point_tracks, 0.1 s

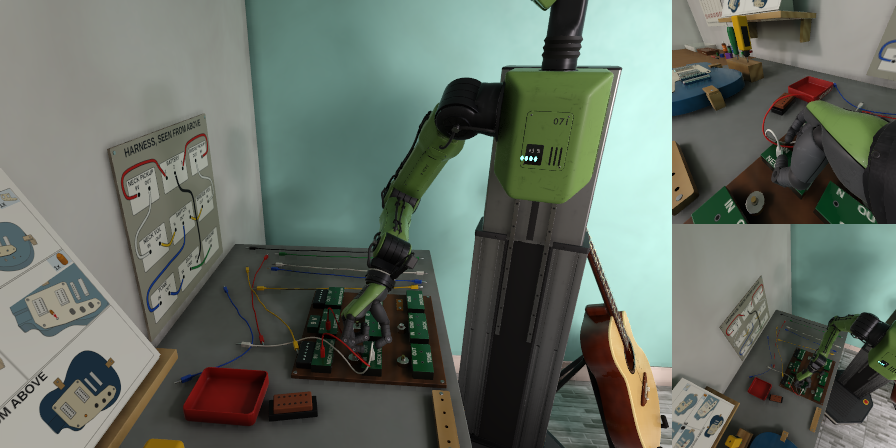R 69 258 863, 20 96 -18, -94 14 -32, 12, tips 17 28 107, 17 66 108, 6 43 72, -10 40 66. Base. Camera 1412, -2 -92 -38
0: (356.8, 292.3, 0.884)
1: (376.7, 349.6, 0.868)
2: (362.4, 353.3, 0.858)
3: (0.017, 0.028, 0.107)
4: (0.017, 0.066, 0.108)
5: (0.006, 0.043, 0.072)
6: (-0.010, 0.040, 0.066)
base: (0.000, 0.000, 0.000)

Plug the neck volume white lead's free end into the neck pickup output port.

0: (353.7, 281.6, 0.881)
1: (373.2, 339.0, 0.865)
2: (359.3, 342.4, 0.855)
3: (0.017, 0.029, 0.107)
5: (0.006, 0.043, 0.074)
6: (-0.010, 0.041, 0.066)
